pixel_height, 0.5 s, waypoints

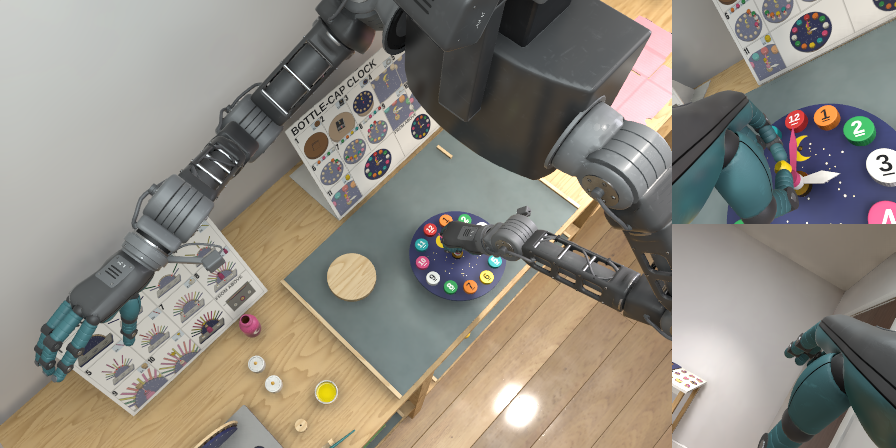R -382 790 179, -40 67 -62, -44 -74 -52, 96, tips 15 -12 123, 21 106 124, 4 106 125, -13 107 122. L 183 1355 544, 0 100 0, 89 1 -46, 2, tips 17 -34 107, 19 -57 109, 7 -45 63, -10 -43 56. Base. Camera 1439, -7 91 41, 100 8 0

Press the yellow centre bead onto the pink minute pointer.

R094352649t500500500i500500500r500500500 L457248078500500501498t503483490i503517487m500501501r500501500
